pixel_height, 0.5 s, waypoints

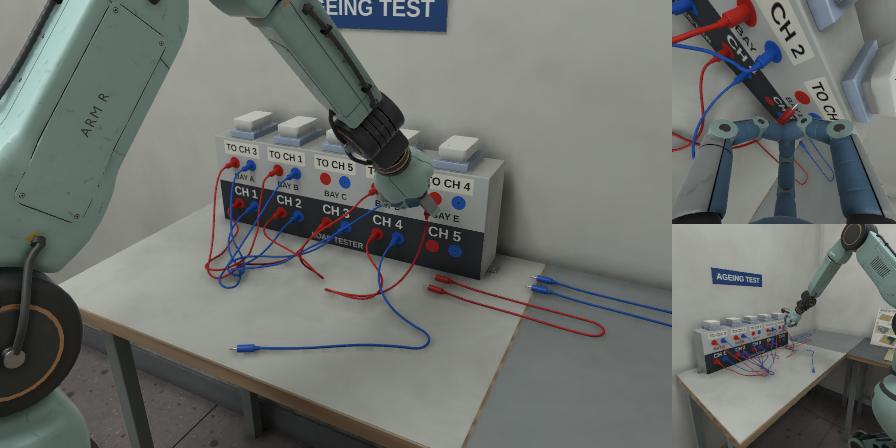R 137 384 877, 39 72 57, 92 -34 -20, 0, tips 0 -8 132, 6 1 131, -4 6 132. Base. Camera 546, -1 43 90, 100 3 0

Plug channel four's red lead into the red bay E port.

R423201161501500500500t500511492i486494488m512489488 B500500500
